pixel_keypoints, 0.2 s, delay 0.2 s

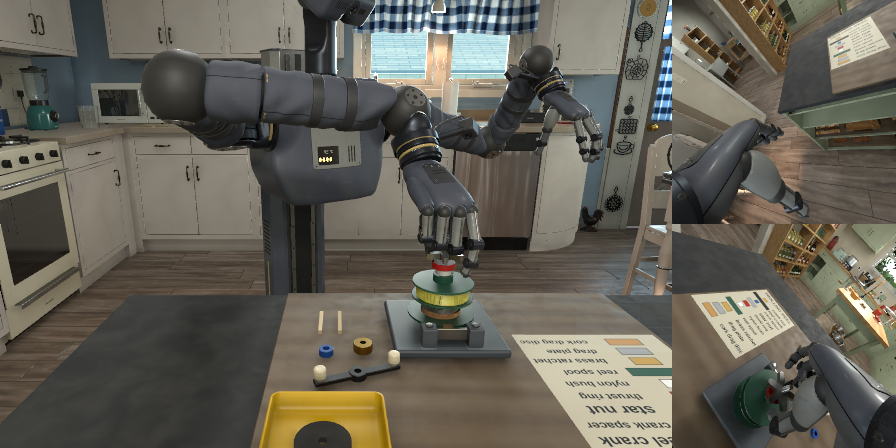R 153 49 628, 0 96 28, 37 26 -89, 43, tips 14 8 120, 15 88 121, 6 44 73, -10 41 63, -22 40 57. L 499 -156 1000, 0 96 28, -51 -24 83, 96, tips 15 12 123, 21 -106 124, 4 -106 125, -13 -107 122, -28 -104 102. Base. Camera 344, 0 -96 -28

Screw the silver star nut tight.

R624415487603535491633558484t500499500i500500500m500500500r500500502l501500502 L731309500 B500500500
